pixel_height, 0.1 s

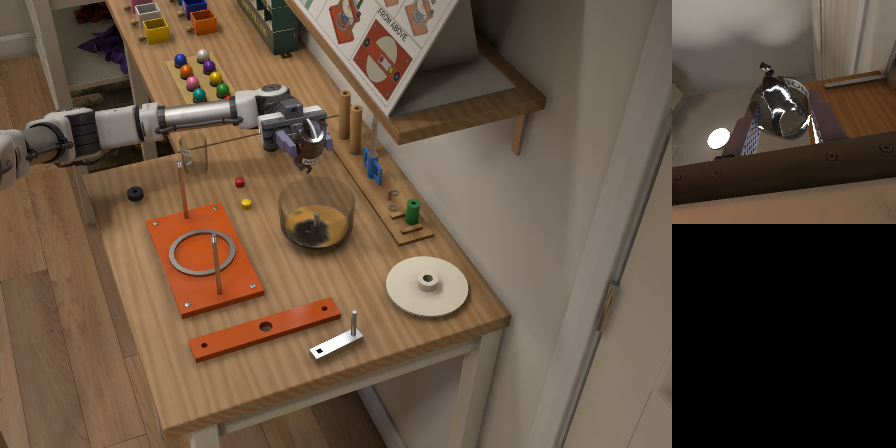R -29 824 1100, 32 -27 -91, 94 0 33, 50. Base. Camera 1028, 1 67 74, 100 -2 0

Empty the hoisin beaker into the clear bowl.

R309145204500500500491
